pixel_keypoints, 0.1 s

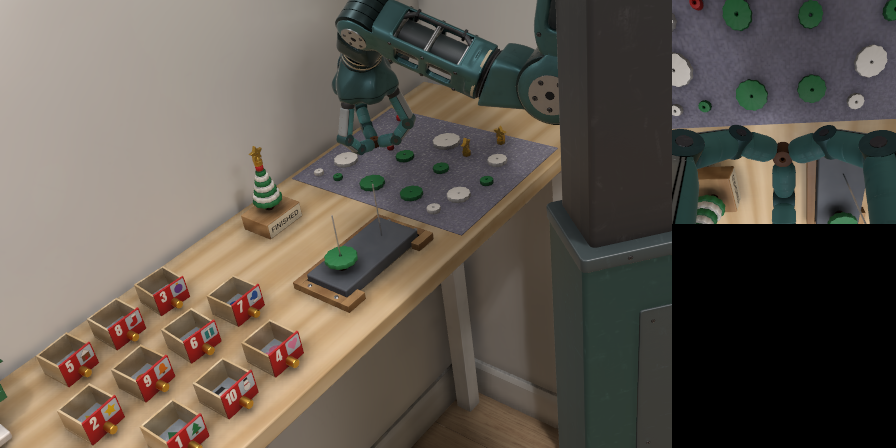R 60 -117 1322, 17 81 56, 26 52 -82, 11, tips 0 -15 136, 12 7 135, -11 6 136. Base. Camera 1592, -17 -81 -55

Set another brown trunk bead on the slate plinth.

R523289458533395456539404463t500502498i497498498m503498498 B500500500
